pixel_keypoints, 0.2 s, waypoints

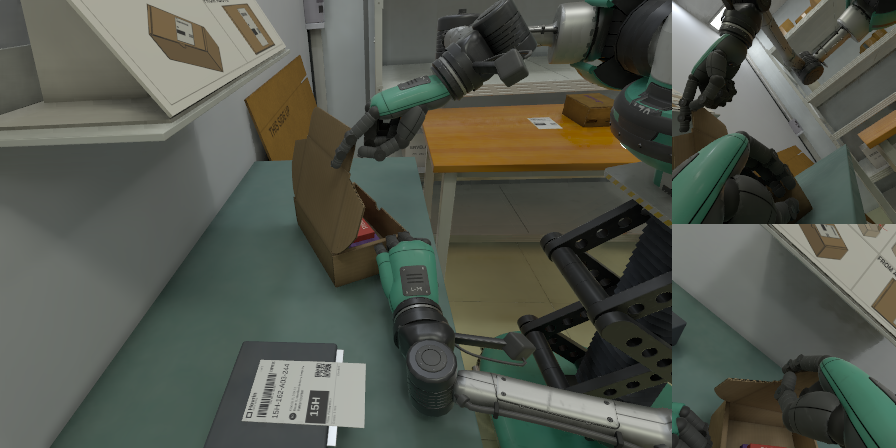R 63 -82 520, -21 82 53, -98 -19 -9, 0, tips 33 78 94, 29 110 121, 6 40 64, -10 38 59, -22 37 55. L 118 59 568, 6 3 100, 7 100 -3, 7, tips 14 -36 124, 21 -58 125, 4 -58 125, -12 -59 121, -28 -60 109. Base. Camera 1201, -7 -84 -54

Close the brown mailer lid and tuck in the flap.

R569270487t500500500i500499500m500501499r500500501l500500501 L589566493576571494573539495t501504500i500496500m500496500r500496500l500496500 B500500500
